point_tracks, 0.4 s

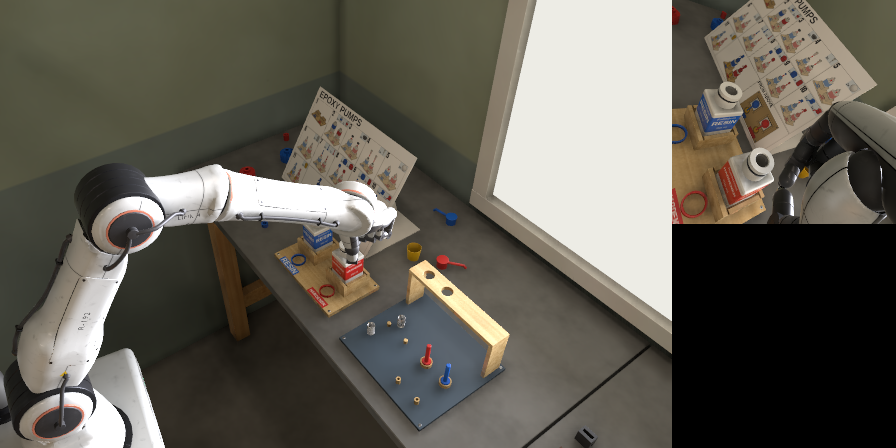R 47 63 1337, 2 71 70, 28 -68 68, 0, tips 24 53 155, 26 78 157, 9 64 89, -14 61 79, -31 59 72. Base. Camera 1942, -1 -73 -68
0: (356.1, 212.2, 1.253)
1: (354.6, 253.8, 1.330)
2: (356.8, 247.5, 1.344)
3: (0.024, 0.053, 0.155)
4: (0.026, 0.078, 0.157)
5: (0.009, 0.064, 0.089)
6: (-0.014, 0.061, 0.079)
7: (-0.031, 0.059, 0.072)
base: (0.000, 0.000, 0.000)

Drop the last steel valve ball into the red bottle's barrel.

0: (347.3, 205.7, 1.302)
1: (346.3, 245.6, 1.380)
2: (348.4, 239.5, 1.394)
3: (0.025, 0.060, 0.151)
4: (0.027, 0.071, 0.153)
